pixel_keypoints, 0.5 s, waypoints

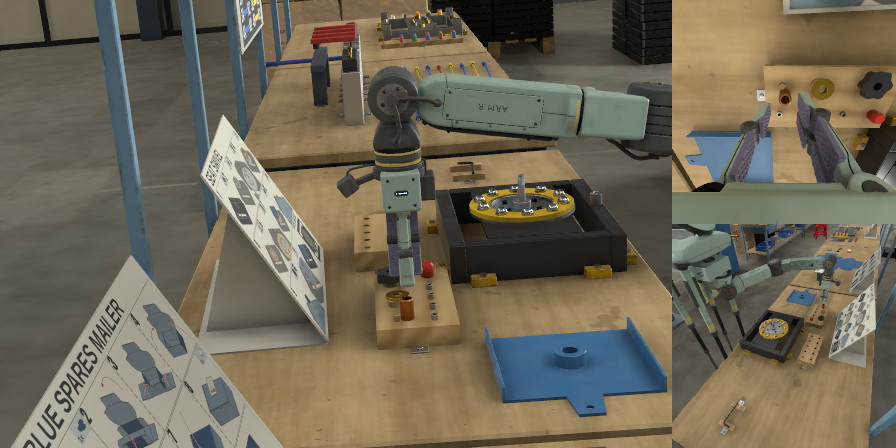R 98 62 1504, 9 95 29, 1 -29 96, 34. Base. Camera 614, -9 -95 -29

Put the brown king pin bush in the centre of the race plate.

R562477509569609509568589509
